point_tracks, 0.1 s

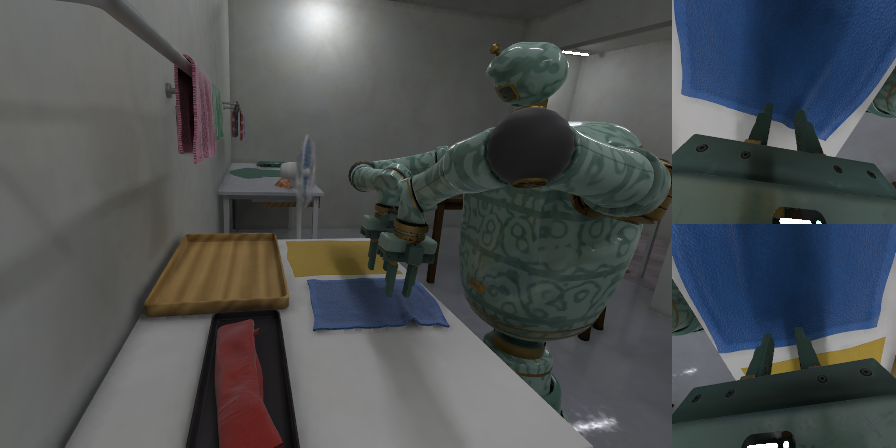R 108 103 890, -14 96 23, -96 -8 -26, 30. L 132 142 756, -15 96 25, 96 8 26, 30. Base. Camera 386, 6 -96 -26
0: (386.3, 217.7, 0.863)
1: (387.1, 264.5, 0.896)
2: (368.6, 263.4, 0.883)
10: (408.0, 236.0, 0.726)
11: (407.6, 289.8, 0.762)
12: (386.0, 289.1, 0.749)
base: (0.000, 0.000, 0.000)

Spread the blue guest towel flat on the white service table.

0: (367.9, 216.4, 0.857)
1: (370.7, 263.4, 0.891)
2: (351.8, 262.8, 0.879)
10: (386.8, 236.0, 0.715)
11: (389.2, 290.3, 0.752)
12: (366.9, 290.3, 0.739)
